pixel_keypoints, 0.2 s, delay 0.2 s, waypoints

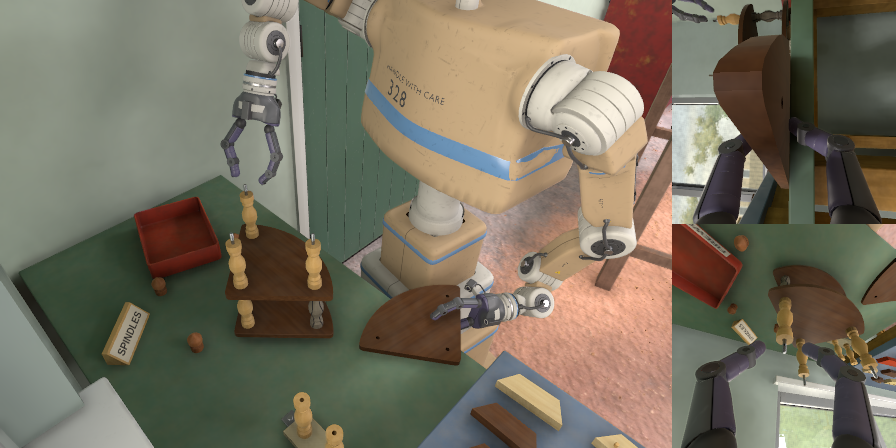R -162 -95 903, -16 94 30, 92 26 -30, 42, tips 0 -30 146, 0 29 147. L 205 196 988, -96 11 -27, -10 76 64, 6, tips 0 11 145, 0 -12 146. Base. Camera 802, 0 -75 -66

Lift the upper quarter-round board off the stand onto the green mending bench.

R421327499398416501430429500t500500500i500501500 L649628499596651507601629492t500513501i500488500 B500500500
